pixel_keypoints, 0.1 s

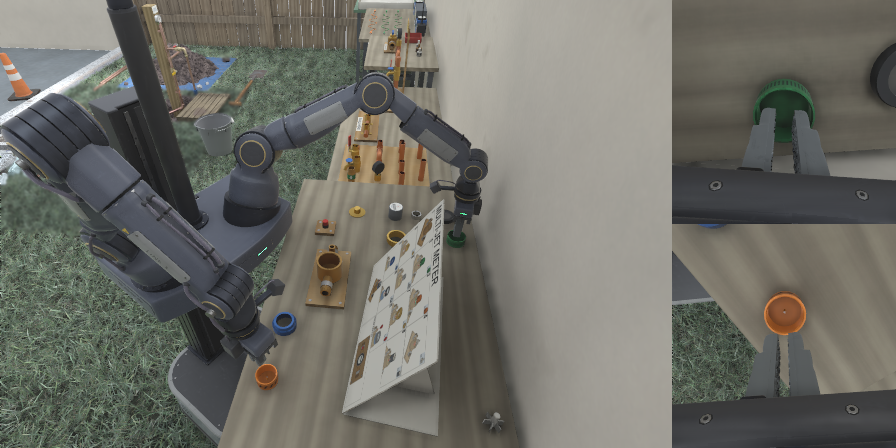R -158 267 791, 8 71 70, 79 38 -48, 7. L 357 18 1155, 1 76 65, 29 -63 72, 13. Base. Camera 1673, -1 -76 -66

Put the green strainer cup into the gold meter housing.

R417660547422701539433714536 L628459500 B500500500
